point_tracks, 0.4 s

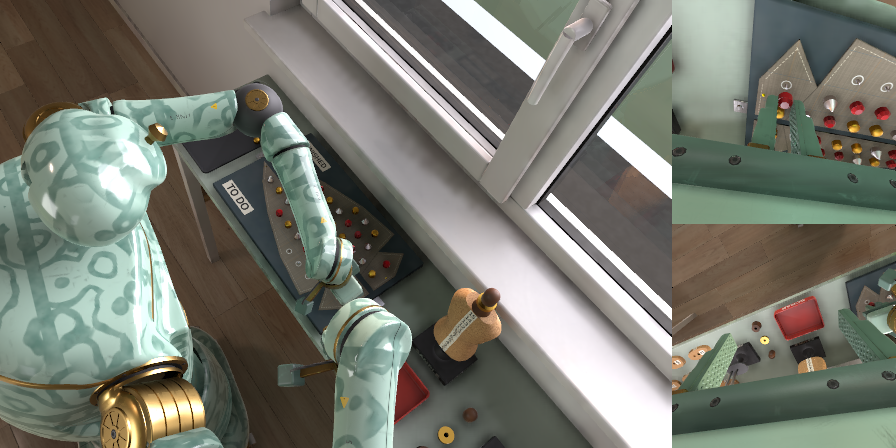R 18 228 740, -7 49 87, -44 -80 42, 110. L 10 133 1086, 11 36 93, -59 -73 35, 15. Base. Camera 1847, 7 -49 -87
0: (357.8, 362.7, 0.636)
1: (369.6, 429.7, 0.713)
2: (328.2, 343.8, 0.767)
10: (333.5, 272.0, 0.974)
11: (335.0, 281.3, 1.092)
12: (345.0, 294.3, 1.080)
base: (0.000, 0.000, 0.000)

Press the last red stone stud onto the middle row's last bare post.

0: (357.8, 362.6, 0.636)
1: (369.7, 429.6, 0.713)
2: (328.3, 343.8, 0.768)
10: (332.1, 276.2, 0.990)
11: (335.9, 287.6, 1.105)
12: (341.5, 295.0, 1.098)
